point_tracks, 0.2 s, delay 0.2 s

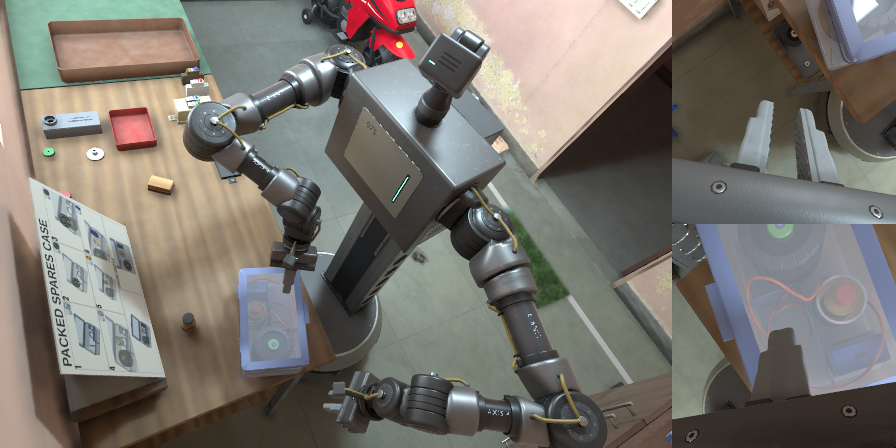R -126 163 1122, -22 87 44, -97 -14 -22, 0. L -8 392 969, -60 30 75, 38 -71 59, 20. Base. Camera 1169, 26 -53 -81
0: (294.2, 247.1, 1.069)
1: (289.6, 287.0, 1.125)
2: (281.9, 286.2, 1.120)
10: (366.5, 400.5, 0.880)
11: (334.7, 391.8, 0.981)
12: (327.8, 408.8, 0.957)
base: (0.000, 0.000, 0.000)

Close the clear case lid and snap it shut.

0: (296.6, 249.2, 1.068)
1: (292.0, 288.4, 1.126)
2: (284.3, 287.6, 1.121)
10: (366.1, 400.4, 0.880)
11: (334.4, 391.7, 0.981)
12: (327.5, 408.7, 0.958)
base: (0.000, 0.000, 0.001)
